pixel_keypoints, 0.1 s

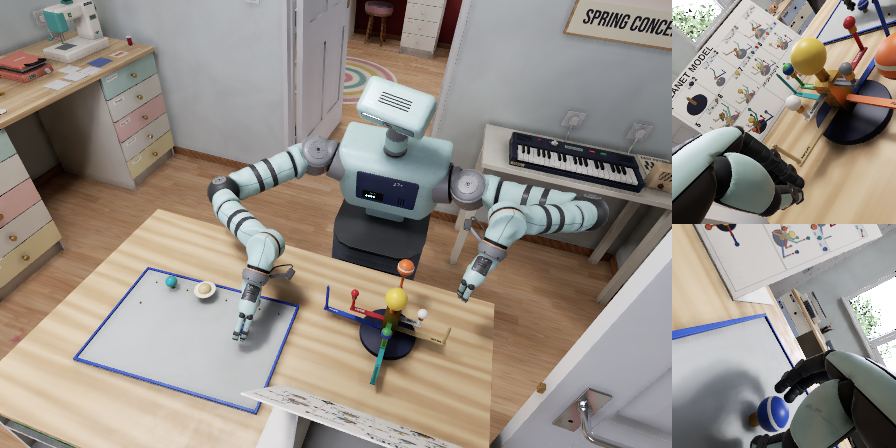R -221 249 978, -32 82 48, -10 48 -87, 43, tips 13 11 104, 20 67 105, 5 68 105. L 305 170 973, -7 74 67, 56 -53 64, 0, tips 13 -35 104, 20 -42 105, 5 -41 105. Base. Camera 888, 7 -74 -67

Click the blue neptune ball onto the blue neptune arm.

R410589510411639505402667495t500500500 L641554500627599502624610498t500497499i499502499m500502499 B500500500
